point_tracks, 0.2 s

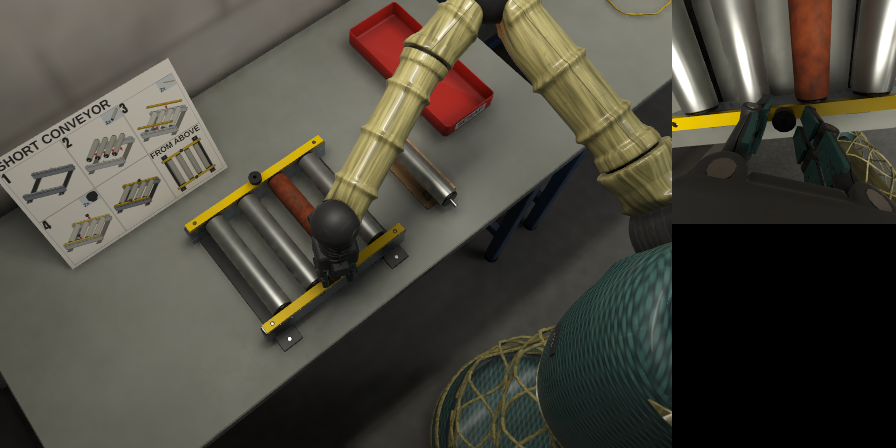R -1 96 1340, 0 41 91, 96 -24 11, 39. Base. Camera 1371, -1 -41 -91
0: (334.3, 247.4, 1.231)
1: (320.5, 273.1, 1.337)
2: (348.1, 266.0, 1.344)
base: (0.000, 0.000, 0.000)

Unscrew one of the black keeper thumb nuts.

0: (334.5, 247.5, 1.230)
1: (329.9, 271.2, 1.338)
2: (339.2, 268.1, 1.341)
